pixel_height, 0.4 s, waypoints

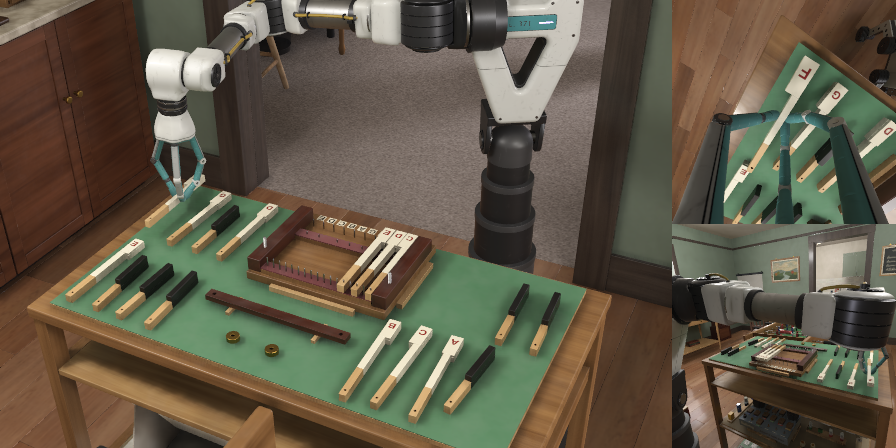R -358 1018 1693, -3 100 1, 90 3 -44, 5, tips 0 -14 198, 4 5 197, -4 5 198. Base. Camera 1072, -1 54 84, 100 3 0

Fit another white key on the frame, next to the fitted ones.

R208181109500501501496t500515495i487490494m512491494 B500500500
